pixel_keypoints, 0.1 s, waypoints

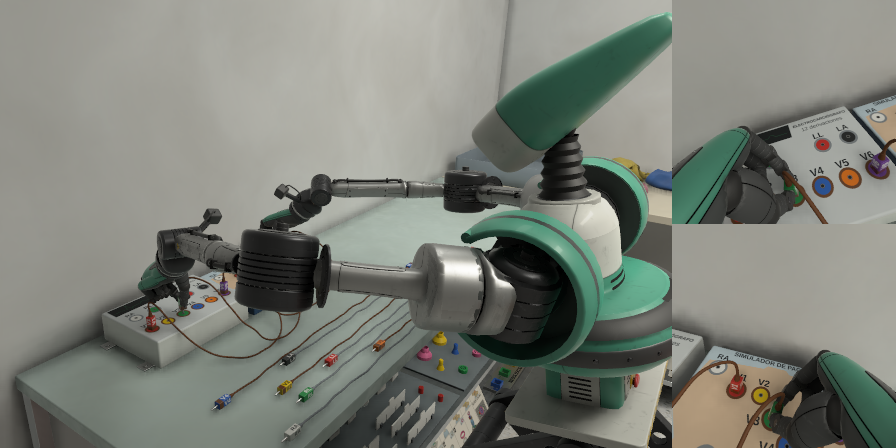R -173 78 1358, -28 96 8, -70 -26 66, 0, tips 15 36 124, 16 57 125, 7 45 63, -10 43 57, -22 42 51. L -313 150 1111, 17 76 63, 87 19 -46, 0, tips 11 -37 123, 18 -57 125, 6 -45 64, -10 -43 57, -22 -41 51. Base. Camera 1419, 2 -94 -34

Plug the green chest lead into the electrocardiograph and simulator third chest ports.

R443479501431551503428548500t504531485i506469484m500500500r500500499l500500500 L323550502t508470487i504530484m500500498r500500500l500500500 B500500500
